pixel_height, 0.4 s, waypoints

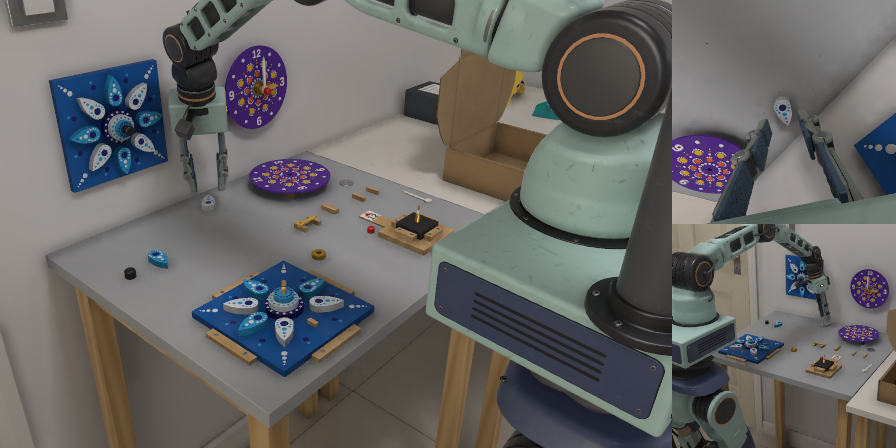R -236 501 1091, -3 97 24, -99 1 -16, 40. Camera 562, 1 48 88, 100 -2 0

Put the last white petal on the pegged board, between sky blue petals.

R207193027502499501500
